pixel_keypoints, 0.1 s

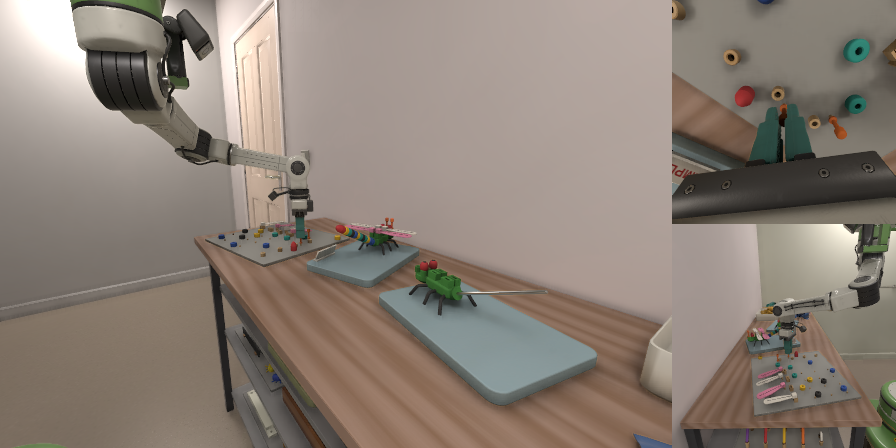R -121 34 1041, 1 97 23, -12 -23 97, 10. Base. Camera 325, -1 -97 -23

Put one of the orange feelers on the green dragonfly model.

R462447490464501495464500486
